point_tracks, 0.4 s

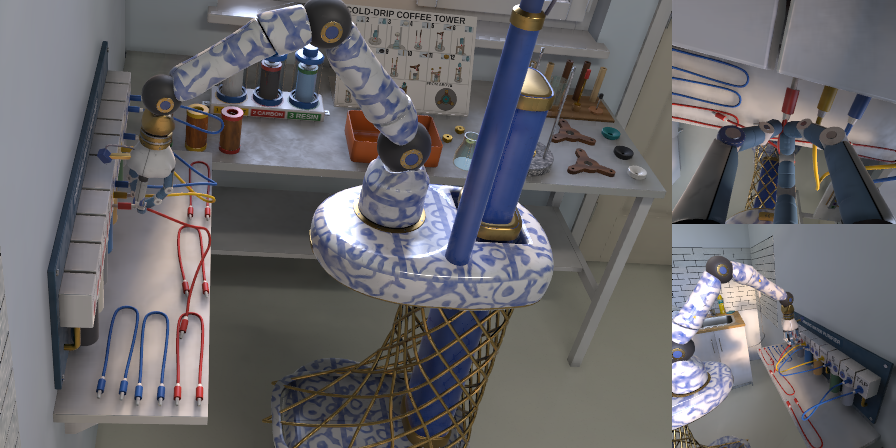R -380 -39 1749, -26 78 57, 17 -55 82, 2, tips 0 -11 145, 7 4 143, -4 6 142. Base. Camera 1253, 14 -79 -59
0: (151.5, 153.6, 1.681)
1: (141.4, 206.4, 1.740)
2: (145.2, 200.5, 1.758)
3: (0.000, -0.011, 0.145)
4: (0.007, 0.004, 0.143)
5: (-0.004, 0.006, 0.142)
base: (0.000, 0.000, 0.000)

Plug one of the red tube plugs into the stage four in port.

0: (147.2, 154.0, 1.680)
1: (136.8, 206.4, 1.740)
2: (140.4, 201.0, 1.756)
3: (0.000, 0.001, 0.139)
4: (-0.005, -0.003, 0.136)
5: (0.005, -0.003, 0.136)
